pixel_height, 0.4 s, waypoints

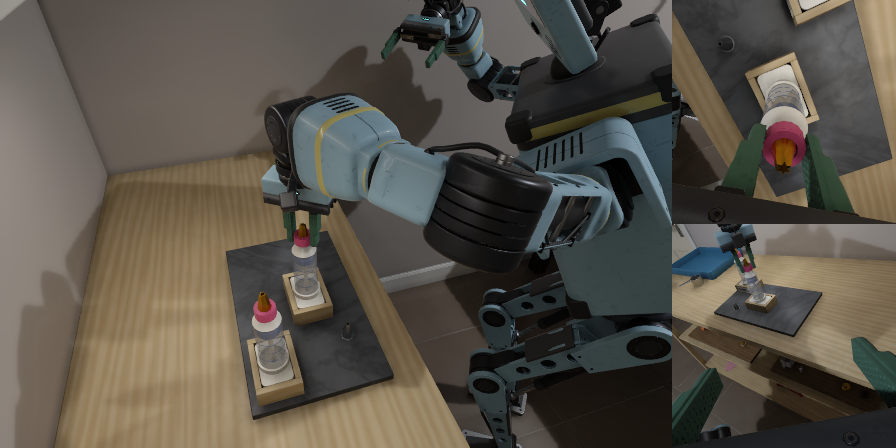R 169 333 1056, -52 44 -73, -81 1 59, 110. L -60 478 561, -1 100 0, -95 -1 32, 31. Camera 662, 0 63 78, 100 1 0

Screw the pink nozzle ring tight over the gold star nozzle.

R405056329 L302236181500572499489
